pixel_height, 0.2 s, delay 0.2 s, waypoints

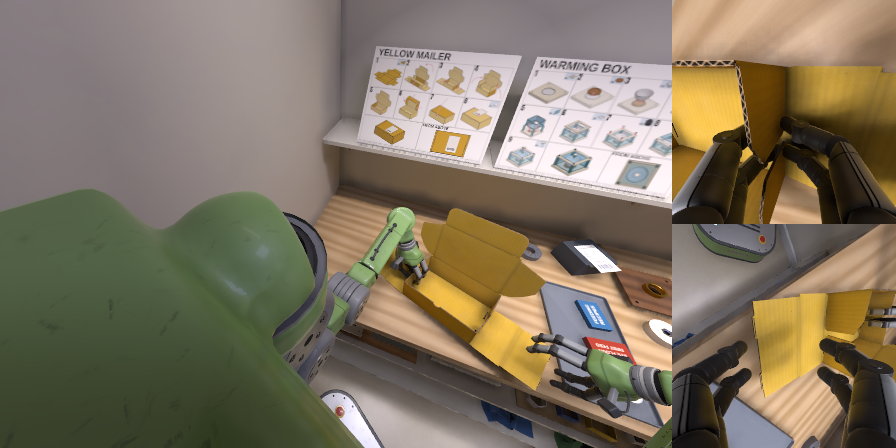R 534 652 139, -35 84 41, -55 -54 64, 80, tips 18 -48 147, 18 48 147, -18 48 147, -18 -48 147. L 285 726 422, 34 90 -27, -58 43 69, 0, tips 19 2 143, 18 -10 146, -18 -7 146, -18 5 144. Base. Head 54 46. Camera 746, 0 72 69, 100 0 0

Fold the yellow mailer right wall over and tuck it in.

R546361091500500500501t500499501i500501500m500501500r500499500 L413276019497500497500t500474482i500540472m500541468r500462470 B500500500
